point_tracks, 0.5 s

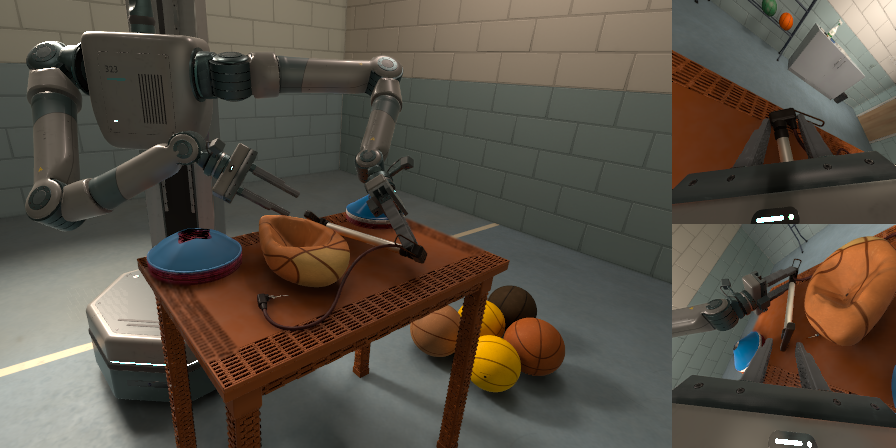R -111 -50 955, 86 47 20, -42 87 -25, 42. L 160 48 854, 29 75 -60, -46 -44 -77, 50. Camera 1021, 4 -93 -36
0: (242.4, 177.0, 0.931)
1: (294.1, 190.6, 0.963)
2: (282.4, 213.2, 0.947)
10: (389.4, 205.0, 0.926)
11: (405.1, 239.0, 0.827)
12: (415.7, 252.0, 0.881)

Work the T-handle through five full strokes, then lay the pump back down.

0: (252.5, 185.0, 0.923)
1: (304.3, 197.4, 0.956)
2: (293.3, 220.4, 0.943)
10: (389.5, 204.9, 0.926)
11: (405.9, 239.8, 0.831)
12: (415.0, 251.0, 0.877)
